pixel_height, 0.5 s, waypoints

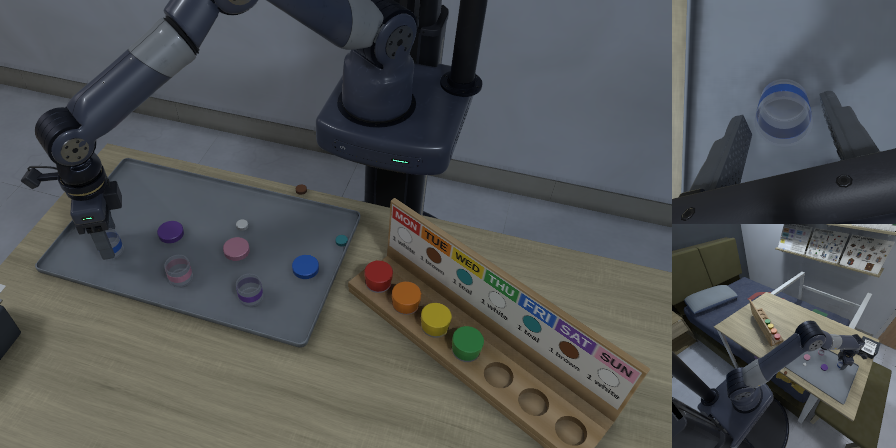R -407 832 735, 0 100 -1, -22 1 98, 58. Base. Camera 871, -1 74 68, 100 1 0

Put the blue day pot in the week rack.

R106236041500500500477 B500500500
